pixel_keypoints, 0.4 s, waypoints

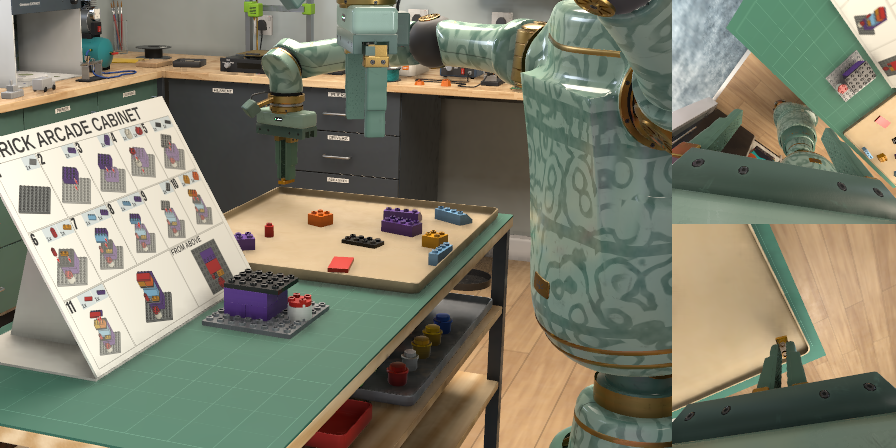R -95 -98 2142, -1 97 26, -81 -16 56, 9. L 31 -117 1221, -1 97 25, -15 -25 96, 110. Base. Camera 499, 1 -97 -25

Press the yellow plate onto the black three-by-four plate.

R463329430467431432457428430 L529172500
